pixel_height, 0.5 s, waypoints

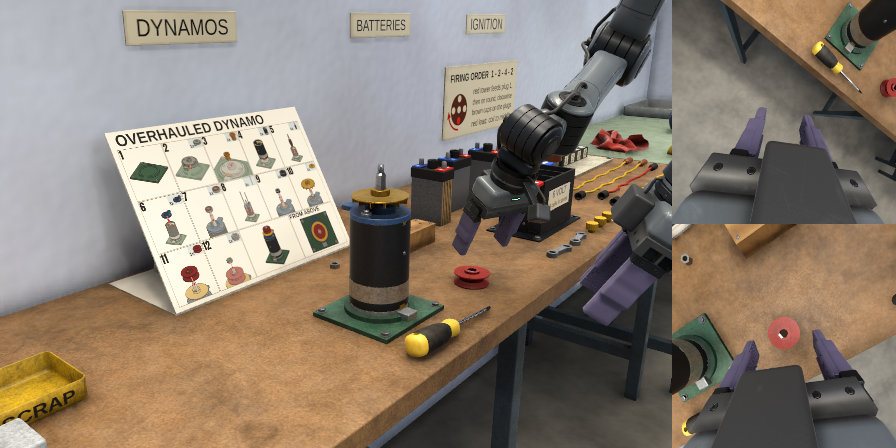R 240 345 1004, -20 91 37, 88 0 48, 79. L 275 274 621, -45 86 25, 28 -13 95, 50. Base. Camera 427, 0 30 95, 100 1 0

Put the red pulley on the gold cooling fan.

R471263033 B500500500
